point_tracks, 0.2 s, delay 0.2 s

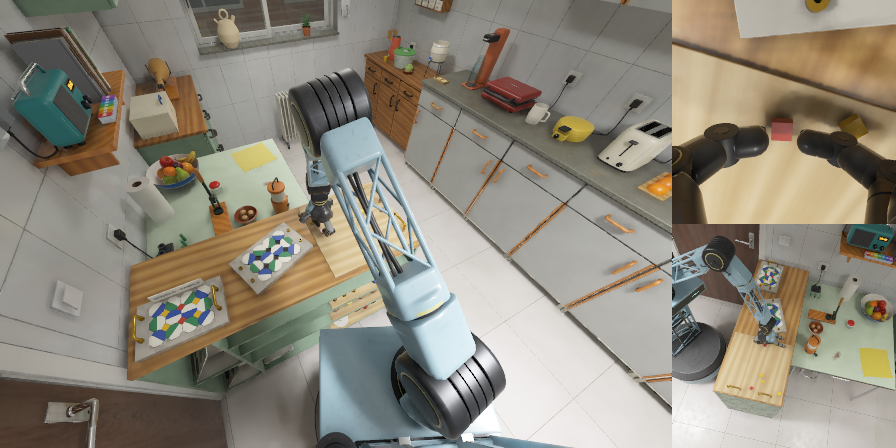R -66 21 1086, -1 61 79, -65 -60 46, 23, tips 0 -25 158, 30 121 161, 0 21 159, -30 124 157. Base. Camera 908, 0 -62 -79
0: (319.1, 210.2, 0.992)
1: (323.3, 230.6, 1.077)
2: (317.4, 224.8, 1.096)
3: (0.000, -0.025, 0.158)
4: (0.030, 0.121, 0.161)
5: (0.000, 0.021, 0.159)
6: (-0.030, 0.124, 0.157)
base: (0.000, 0.000, 0.000)

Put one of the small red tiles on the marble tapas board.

0: (320.1, 210.1, 0.995)
1: (324.2, 230.4, 1.079)
2: (318.2, 224.5, 1.100)
4: (0.030, 0.125, 0.157)
5: (0.000, 0.022, 0.160)
6: (-0.030, 0.125, 0.157)
